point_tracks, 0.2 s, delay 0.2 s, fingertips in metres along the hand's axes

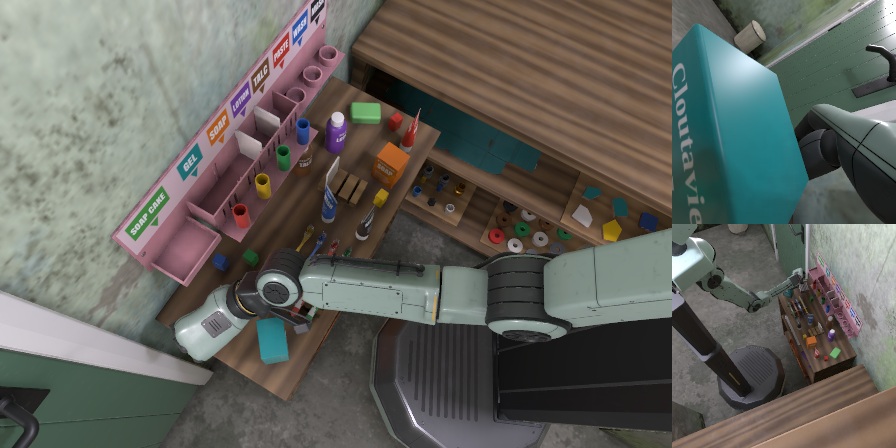R -251 197 854, -44 11 89, -68 61 -41, 0, tips 19 47 149, 22 67 151, 8 52 89, -13 48 80. Camera 1654, 7 -36 -93
0: (212.7, 335.9, 0.747)
1: (204.1, 325.3, 0.858)
2: (195.5, 332.9, 0.850)
3 thumb: (0.019, 0.047, 0.149)
4 index: (0.022, 0.067, 0.151)
5 middle: (0.008, 0.052, 0.089)
6 ring: (-0.013, 0.048, 0.080)

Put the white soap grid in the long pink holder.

0: (209.2, 329.4, 0.691)
1: (200.2, 319.3, 0.801)
2: (191.1, 327.5, 0.793)
3 thumb: (0.021, 0.067, 0.141)
4 index: (0.025, 0.048, 0.142)
5 middle: (0.008, 0.052, 0.083)
6 ring: (-0.013, 0.049, 0.075)
